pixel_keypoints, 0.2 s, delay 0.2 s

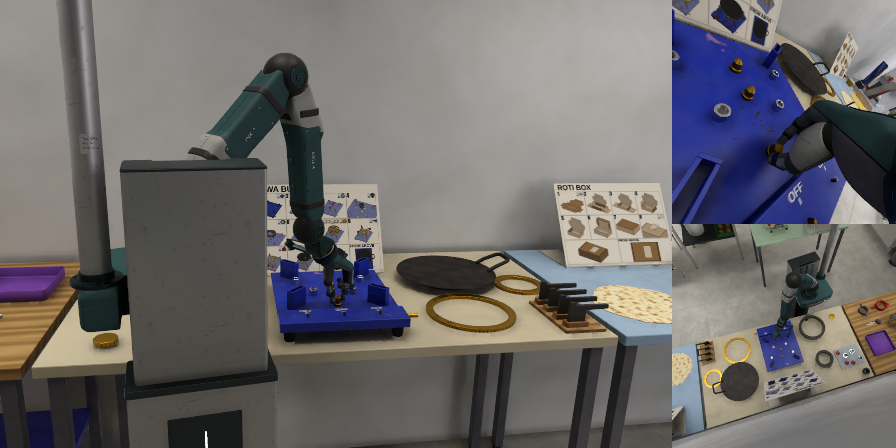R 5 190 1526, -3 97 26, 76 -15 64, 8, tips 16 31 125, 16 64 125, 7 45 70. Base. Camera 1464, 3 -97 -26

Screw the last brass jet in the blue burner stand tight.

R502542500498608502504605498t489508499i511492499m500500499 B500500500
